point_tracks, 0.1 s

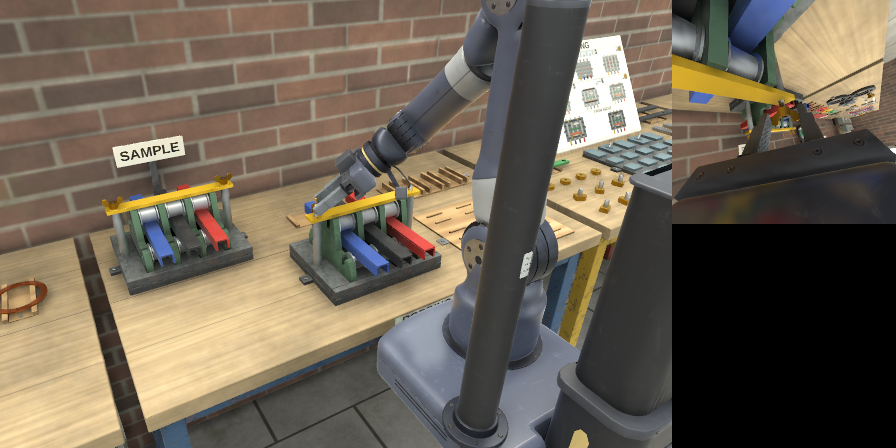R -30 -42 1000, -75 58 32, 1 49 -87, 39. Base. Camera 633, 0 -87 -50
0: (366.3, 164.0, 0.961)
1: (320.1, 195.2, 1.025)
2: (319.7, 208.7, 0.974)
base: (0.000, 0.000, 0.000)

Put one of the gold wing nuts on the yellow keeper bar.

0: (365.9, 166.0, 0.963)
1: (319.6, 201.3, 1.011)
2: (319.5, 205.9, 0.993)
